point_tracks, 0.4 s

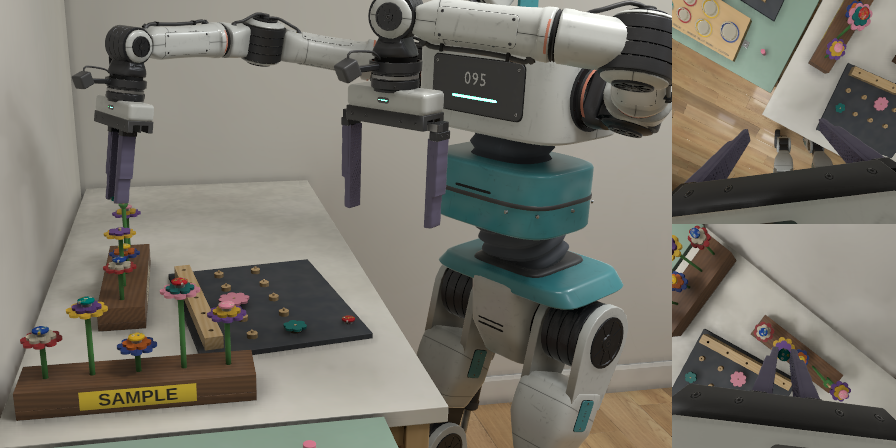R -383 -52 1433, -13 97 20, -65 -24 72, 21. L 76 -23 1132, -1 95 30, -75 -21 63, 128. Camera 602, 1 -95 -30
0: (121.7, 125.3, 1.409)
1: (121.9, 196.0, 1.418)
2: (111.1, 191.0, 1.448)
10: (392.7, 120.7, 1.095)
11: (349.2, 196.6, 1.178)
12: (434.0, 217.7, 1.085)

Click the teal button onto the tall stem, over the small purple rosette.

0: (122.6, 138.7, 1.416)
1: (121.7, 208.4, 1.429)
2: (113.2, 204.3, 1.452)
